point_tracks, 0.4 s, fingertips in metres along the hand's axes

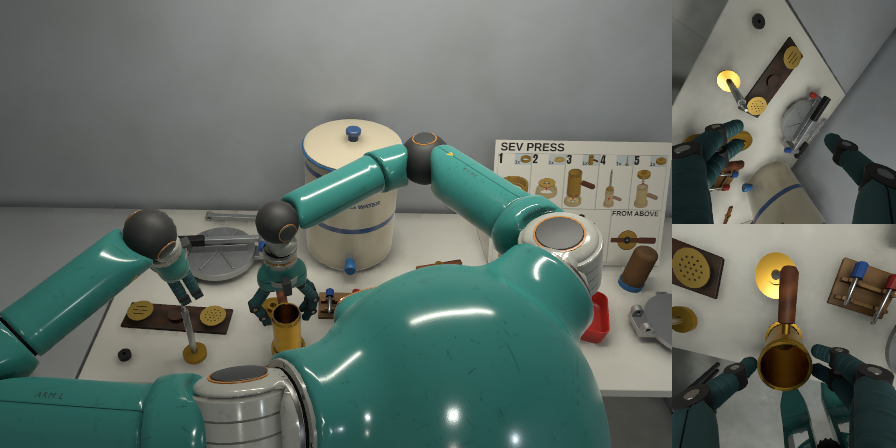R -98 175 1031, 0 76 65, 95 -20 24, 58, tips 0 -38 145, 12 37 147, -12 37 146. L -288 83 967, -12 29 95, -50 -84 20, 88, tips 0 53 146, 12 -52 147, -12 -52 147. Base. Camera 906, 1 -77 -64
0: (280.7, 269.8, 0.954)
1: (264.9, 318.3, 1.022)
2: (303.9, 308.7, 1.041)
3 thumb: (0.000, -0.038, 0.145)
4 index: (0.012, 0.037, 0.147)
5 middle: (-0.012, 0.037, 0.146)
10: (164.5, 252.7, 0.853)
11: (163.8, 243.0, 0.978)
12: (190.2, 294.3, 0.957)
13 thumb: (0.000, 0.053, 0.146)
14 index: (0.012, -0.052, 0.147)
15 middle: (-0.012, -0.052, 0.147)
base: (0.000, 0.000, 0.000)

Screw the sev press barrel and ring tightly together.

0: (282.1, 268.8, 0.956)
1: (271.2, 317.0, 1.024)
2: (299.4, 310.3, 1.038)
3 thumb: (0.000, -0.037, 0.145)
4 index: (0.012, 0.029, 0.147)
5 middle: (-0.012, 0.029, 0.146)
10: (164.5, 252.7, 0.854)
11: (163.9, 243.1, 0.978)
12: (190.2, 294.2, 0.957)
